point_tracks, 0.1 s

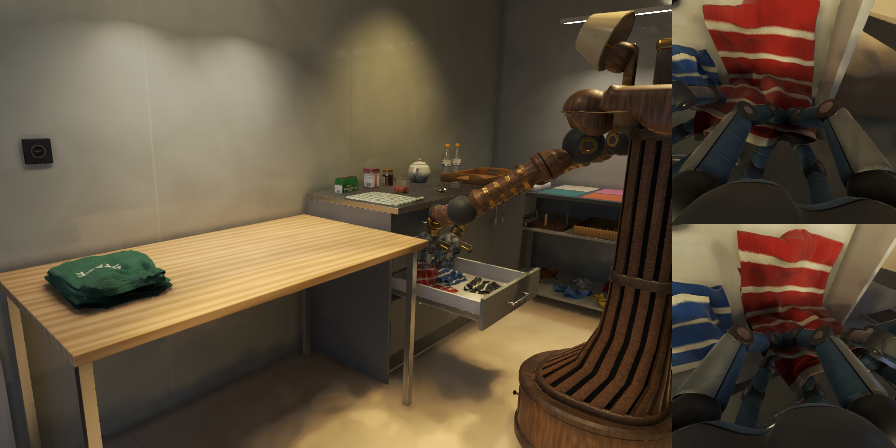R 503 209 2363, -50 87 2, -86 -49 -16, 5, tips 0 -13 174, 10 -4 174, -2 11 174, -11 2 174. L 421 199 2282, -15 88 45, -1 46 -89, 6, tips 0 14 173, 10 4 172, -1 -11 173, -11 -2 171. Base. Camera 1319, 0 -98 -22
0: (448.0, 244.1, 2.360)
1: (438.0, 266.1, 2.364)
2: (433.8, 263.8, 2.361)
3: (0.000, -0.013, 0.174)
4: (0.010, -0.004, 0.174)
5: (-0.002, 0.011, 0.174)
6: (-0.011, 0.002, 0.174)
10: (428.5, 242.9, 2.228)
11: (423.0, 265.8, 2.271)
12: (422.1, 262.9, 2.294)
13: (0.000, 0.014, 0.173)
14: (0.010, 0.004, 0.172)
15: (-0.001, -0.011, 0.173)
16: (-0.011, -0.002, 0.171)
base: (0.000, 0.000, 0.000)

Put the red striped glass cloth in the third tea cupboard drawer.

0: (448.5, 247.1, 2.362)
1: (436.9, 268.3, 2.370)
2: (433.7, 266.3, 2.366)
3: (0.000, 0.008, 0.159)
4: (-0.022, 0.000, 0.147)
5: (0.000, -0.022, 0.147)
6: (0.022, 0.000, 0.147)
10: (429.4, 246.0, 2.226)
11: (422.6, 268.0, 2.275)
12: (422.0, 265.6, 2.292)
13: (0.000, -0.006, 0.159)
14: (-0.018, 0.000, 0.150)
15: (0.000, 0.019, 0.149)
16: (0.018, 0.000, 0.150)
